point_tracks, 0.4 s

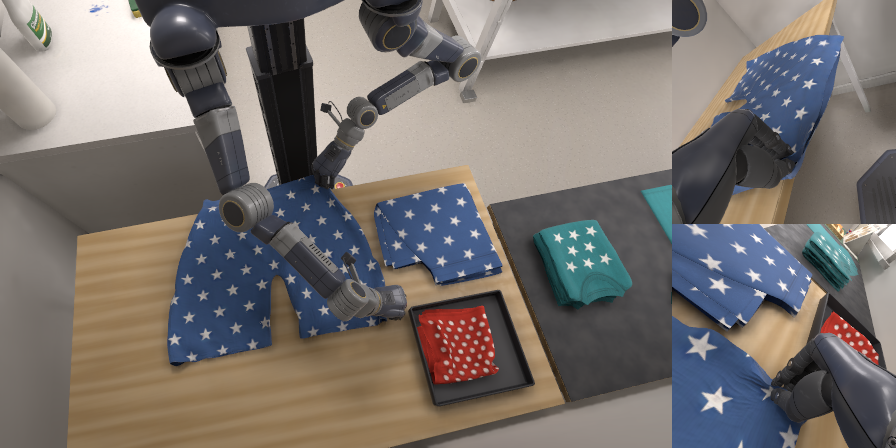R 130 207 1039, -1 40 92, 97 -20 10, 0, tips 16 35 123, 21 48 125, 3 46 125, -12 47 121, -28 49 109. L -43 -131 1172, -13 51 85, 66 -60 46, 0, tips 15 -43 124, 22 -52 126, 4 -48 126, -13 -47 122, -28 -49 110. Base. Camera 1852, 1 -40 -92
0: (390.6, 290.3, 0.929)
1: (380.7, 302.2, 1.038)
2: (388.0, 300.5, 1.040)
3: (0.016, 0.035, 0.123)
4: (0.021, 0.048, 0.125)
5: (0.003, 0.046, 0.125)
6: (-0.012, 0.047, 0.121)
7: (-0.028, 0.049, 0.109)
10: (324.7, 152.1, 1.070)
11: (322.7, 177.0, 1.177)
12: (318.1, 180.6, 1.168)
13: (0.015, -0.043, 0.124)
14: (0.022, -0.052, 0.126)
15: (0.004, -0.048, 0.126)
16: (-0.013, -0.047, 0.122)
17: (-0.028, -0.049, 0.110)
base: (0.000, 0.000, 0.000)

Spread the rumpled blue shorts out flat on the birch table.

0: (389.7, 286.8, 0.906)
1: (379.8, 300.2, 1.014)
2: (387.3, 298.5, 1.016)
3: (0.021, 0.074, 0.103)
4: (0.018, 0.025, 0.113)
5: (0.005, 0.036, 0.119)
7: (-0.028, 0.050, 0.109)
10: (322.6, 149.5, 1.059)
11: (321.6, 174.9, 1.166)
12: (316.7, 178.6, 1.156)
13: (0.021, -0.081, 0.100)
14: (0.018, -0.026, 0.113)
15: (0.005, -0.035, 0.118)
16: (-0.013, -0.048, 0.121)
17: (-0.027, -0.050, 0.110)
